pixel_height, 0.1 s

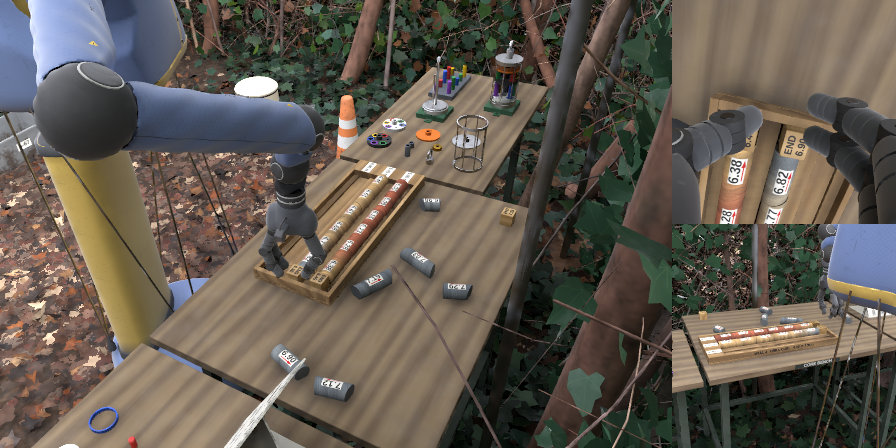R -127 853 955, -5 100 -4, -95 -4 32, 35, tips 0 -30 176, 15 28 178, -15 28 178. Base. Camera 953, -2 61 79, 100 4 0

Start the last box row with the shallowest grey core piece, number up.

R290283106502467502501t500500500i500500500m500500500 B500500500
